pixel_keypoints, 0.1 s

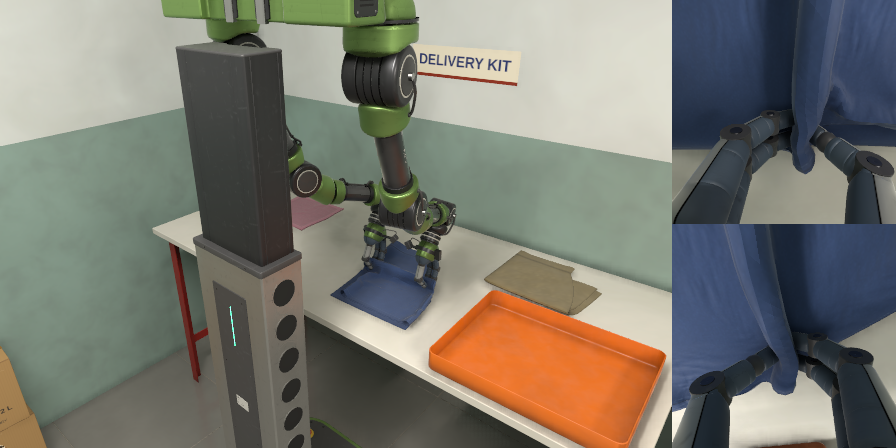R 286 188 1637, 5 89 46, 65 -37 66, 4, tips 0 -11 141, 12 11 144, -12 9 145. L 135 132 1756, 5 89 46, -65 38 -66, 3, tips 0 25 143, 12 5 144, -12 6 143. Base. Camera 1704, -2 -90 -43

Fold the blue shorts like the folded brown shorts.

R589532493587581498591578494t500517492i500488494m500481491 L537505493537552498539548494t500480493i500514491m500513492 B500500500
